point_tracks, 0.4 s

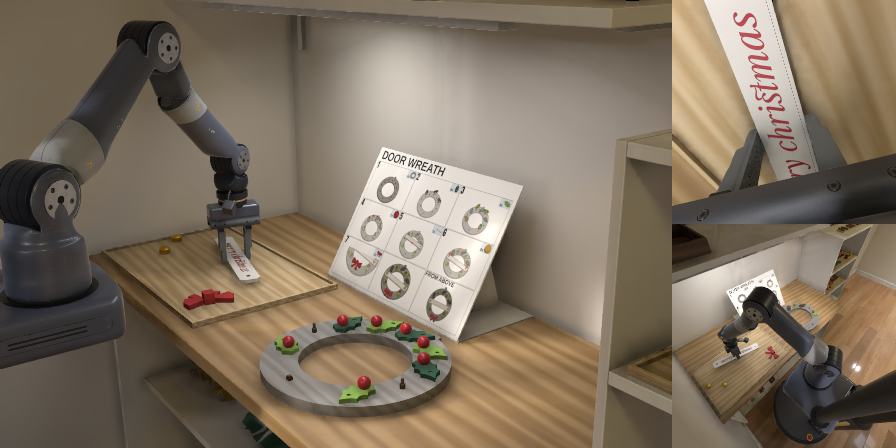R -227 70 1896, 2 95 30, -95 11 -30, 43. Base. Camera 1460, -3 -95 -30
0: (231.7, 203.0, 1.860)
1: (248.4, 252.2, 1.906)
2: (221.0, 255.7, 1.887)
base: (0.000, 0.000, 0.000)

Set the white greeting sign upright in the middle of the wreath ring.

0: (236.7, 181.4, 1.807)
1: (251.1, 232.8, 1.851)
2: (228.3, 235.7, 1.835)
